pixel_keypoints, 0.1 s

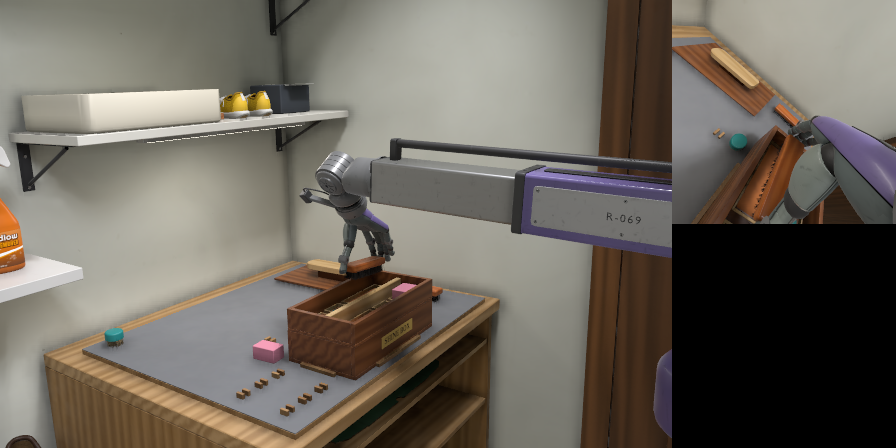R 53 84 1322, -1 99 17, 58 -13 81, 93, tips 15 -19 117, 21 113 114, 4 112 119, -13 113 114, -28 102 98. Base. Camera 535, -3 -97 -22

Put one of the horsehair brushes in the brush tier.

R524480501t499507502i500491503m500496500r500498501 B500500500
